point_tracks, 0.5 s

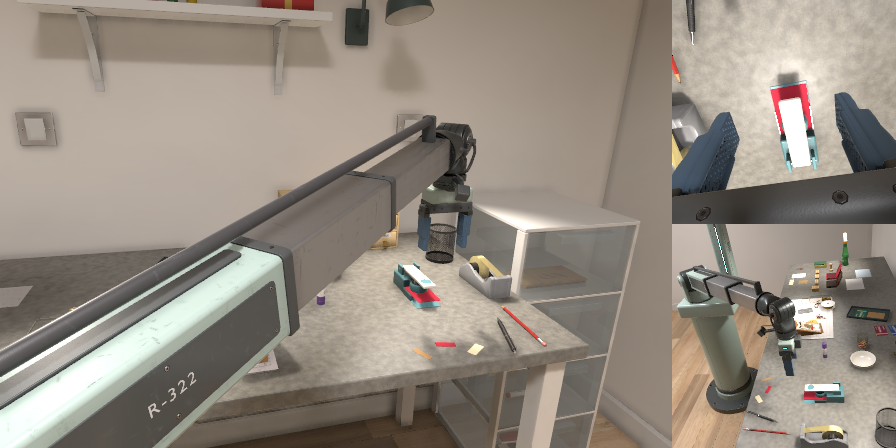R 229 39 1021, -2 95 31, -96 6 -26, 80. Camera 510, 3 -95 -30
0: (446.8, 187.0, 0.984)
1: (462.3, 239.7, 1.034)
2: (420.2, 243.0, 1.008)

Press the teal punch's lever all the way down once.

done
